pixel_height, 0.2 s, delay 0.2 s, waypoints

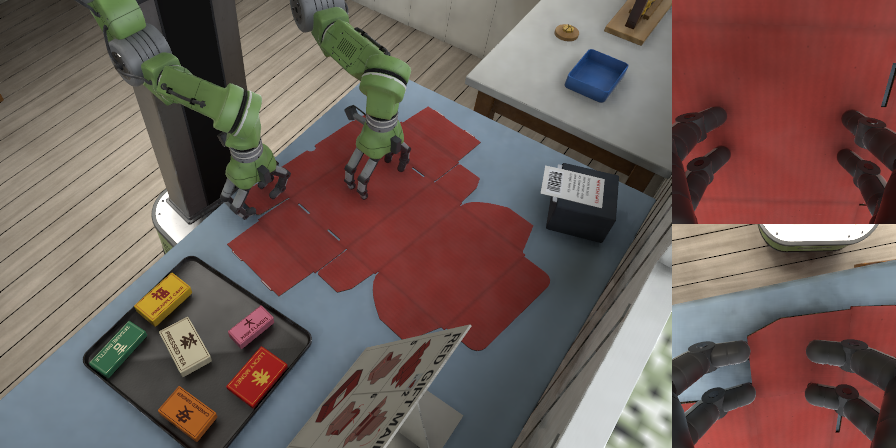R -149 966 785, 5 100 5, 73 -7 68, 38, tips 18 -31 131, 18 23 129, -18 23 129, -18 -30 131. L 92 959 848, 0 100 -1, 73 0 68, 90, tips 18 53 146, 18 -53 146, -18 -54 147, -18 55 146. Base. Camera 976, 1 80 60, 100 -1 0

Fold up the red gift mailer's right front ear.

R261190031501500500502t500501500i500506502m500506502r500501500 L375176008500500500502t500500501i500498500m500502500r500496501 B500500500
